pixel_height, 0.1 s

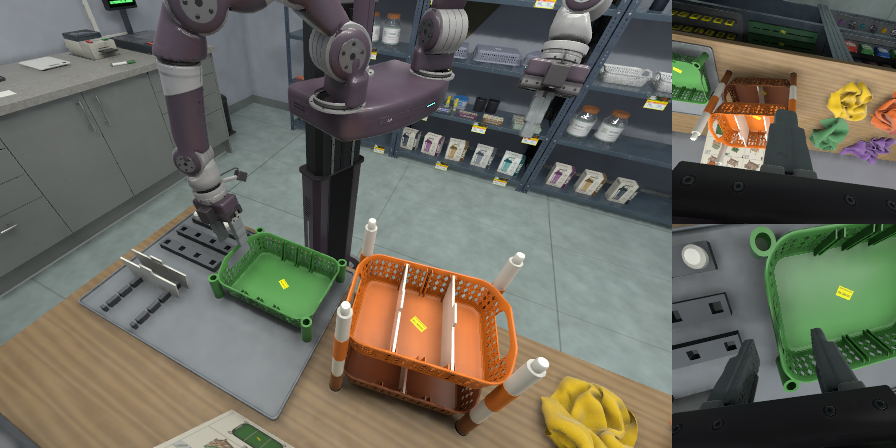R -236 551 531, 20 98 -9, 89 -21 -40, 54. L 391 252 559, -17 93 -32, 89 0 -45, 0. Base. Camera 680, 3 68 73, 100 -5 0

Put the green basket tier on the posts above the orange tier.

R231240114499502501500 L526131428 B500500500
